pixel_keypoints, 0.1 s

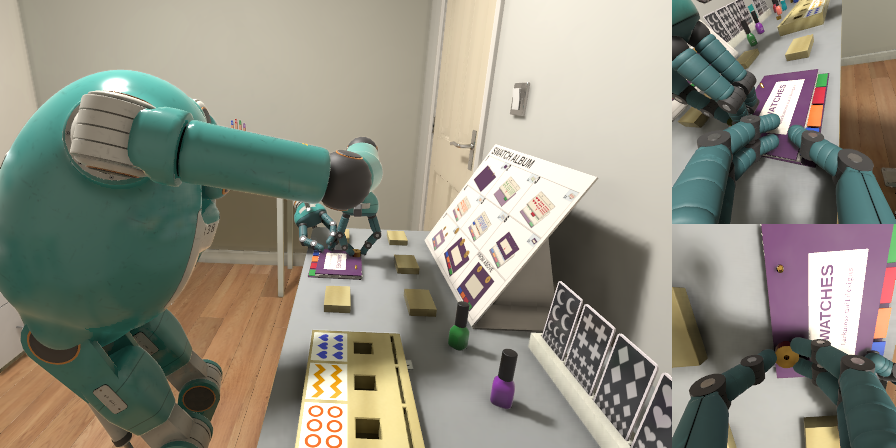R 53 61 982, -3 96 29, -100 -5 5, 14, tips 0 -16 145, 12 14 146, -12 16 146. L -29 53 1006, 36 67 -65, -92 39 -11, 7, tips 0 13 145, 12 -12 146, -12 -12 147. Base. Camera 388, 3 -95 -31

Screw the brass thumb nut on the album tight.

R523465501524535502516535500t500514494i500490496m500488495 L473487502481539503494530504t500507502i500500501m500504498 B500500500
